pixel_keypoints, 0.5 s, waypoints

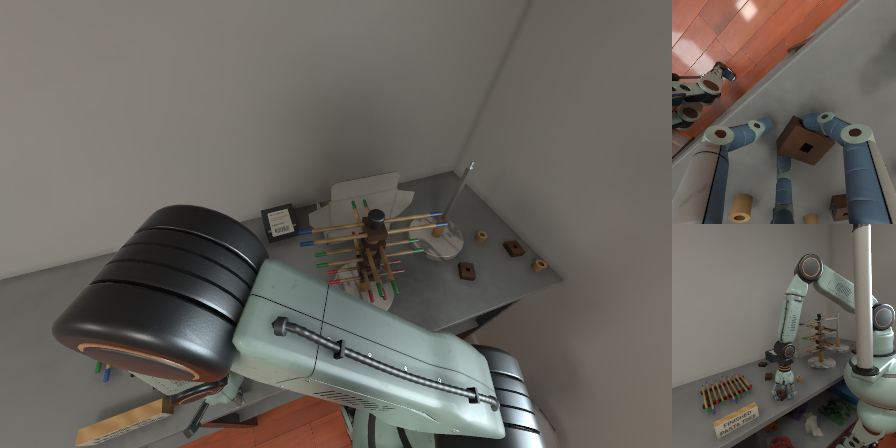R -260 405 634, -6 58 81, -64 -65 42, 44, tips 0 -23 147, 29 17 147, -30 17 147. Base. Head -22 50. Camera 766, 0 -64 -77

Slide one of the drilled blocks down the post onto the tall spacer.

R383729500403750503393720497t500510500i499500500m500500500 B500500500
